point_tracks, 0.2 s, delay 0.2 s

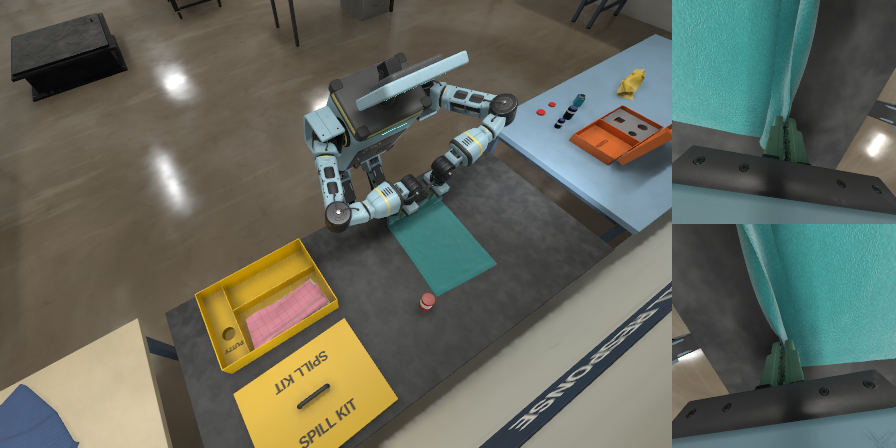R 289 -42 1333, 2 49 87, 51 75 -43, 5. L 431 -127 1376, 3 47 88, -52 -75 42, 5. Base. Camera 1973, -6 -53 -85
0: (405.2, 198.3, 1.229)
1: (398.5, 211.5, 1.339)
2: (401.8, 215.6, 1.328)
10: (436.1, 179.6, 1.270)
11: (427.4, 193.4, 1.381)
12: (430.9, 197.2, 1.371)
base: (0.000, 0.000, 0.000)

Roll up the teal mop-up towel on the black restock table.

0: (416.2, 212.8, 1.205)
1: (403.0, 216.5, 1.323)
2: (407.7, 224.2, 1.317)
10: (447.2, 193.2, 1.247)
11: (432.8, 199.5, 1.365)
12: (435.8, 204.2, 1.361)
